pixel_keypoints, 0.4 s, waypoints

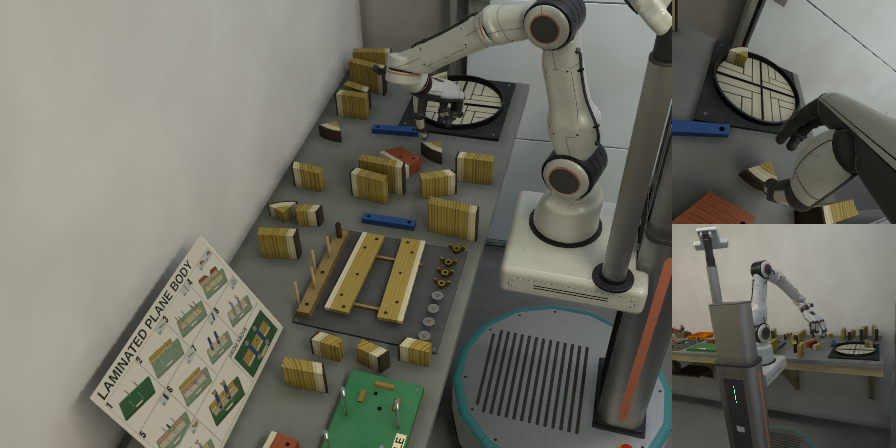R 272 -270 2029, 9 72 69, 72 -52 45, 59, tips 21 26 177, 34 106 178, 9 107 177, -14 57 94, -30 56 85. Base. Camera 2164, -9 -73 -68

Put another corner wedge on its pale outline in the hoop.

R597307502586373500607351502t500499500i500500499r500500500l500500499 B500500500
